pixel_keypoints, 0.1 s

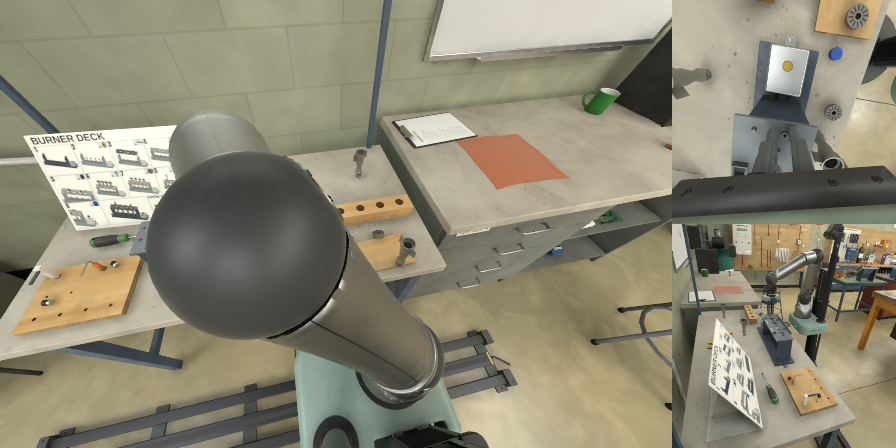R -186 -19 599, 0 61 80, 45 71 -54, 14. Base. Camera 635, 0 -60 -80

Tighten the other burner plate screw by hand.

R416437500428484494430491506 B500500500
